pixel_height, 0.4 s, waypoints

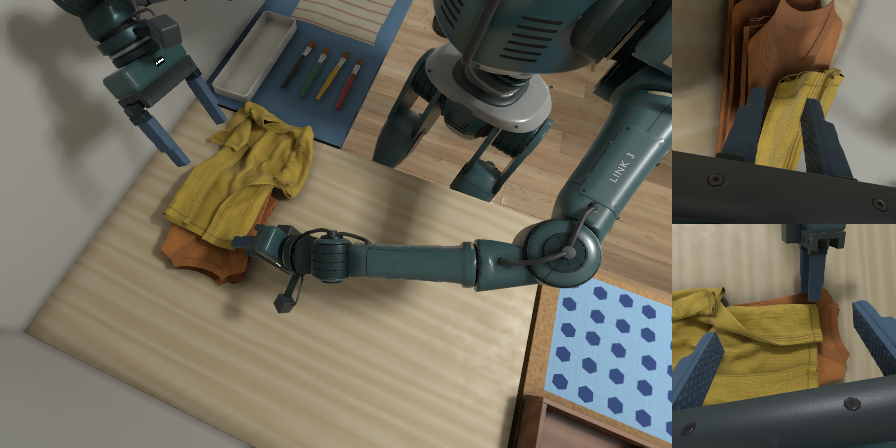R -199 424 316, 40 83 -39, -27 -30 -91, 101. L -164 615 204, -79 55 27, -52 -84 18, 29. Base. Camera 684, 1 93 38, 100 -1 0

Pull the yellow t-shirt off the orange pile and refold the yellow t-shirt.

R199134260 L243245068500501499500 B500500500
